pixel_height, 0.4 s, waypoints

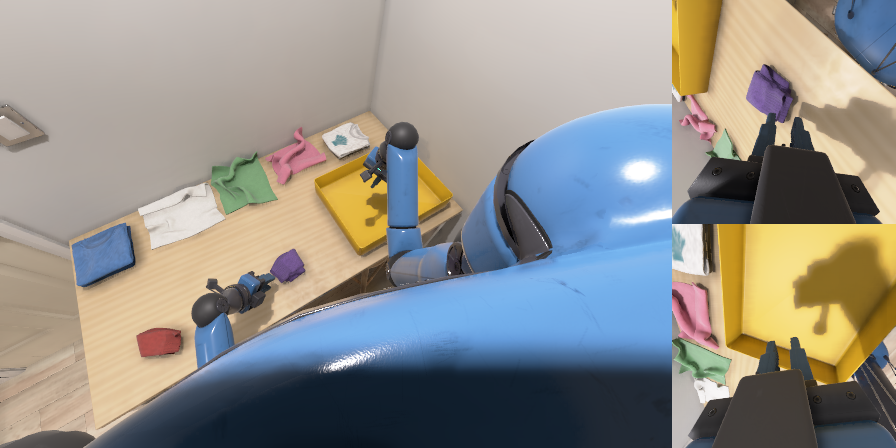R 113 679 496, -21 97 15, 80 26 -55, 20. L -208 774 189, 30 82 48, -44 57 -70, 24. Base. Camera 851, 0 89 45, 100 0 0

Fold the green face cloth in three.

R370179172 L266281084497496502500 B500500500
